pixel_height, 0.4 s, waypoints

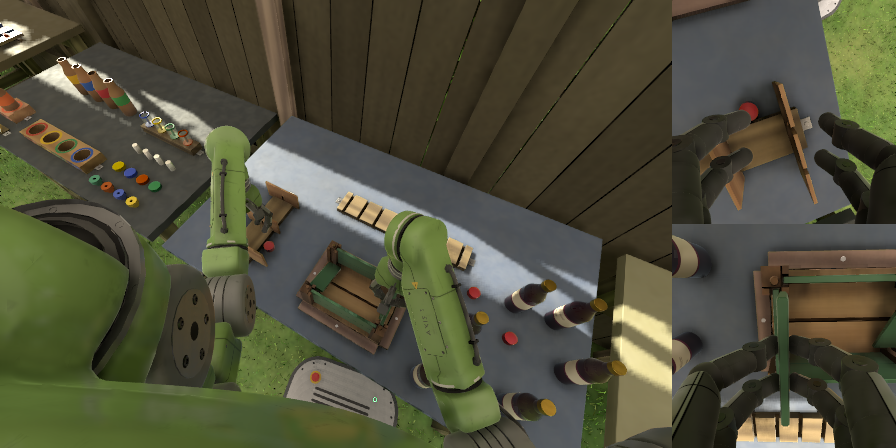R 128 637 205, 2 100 -1, -87 3 49, 2, tips 19 -8 146, 18 9 146, -18 9 146, -18 -9 146. L -229 653 375, -5 98 -20, -74 -17 -65, 56, tips 18 36 147, 18 -36 146, -18 -36 147, -18 36 147. Base. Camera 804, 0 85 52, 100 0 0

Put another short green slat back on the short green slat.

R391292167500500500498t500521488i500469481m500469481r500531481 L276237152503551493501t500500500i500501500m500500500r500501500 B500500500
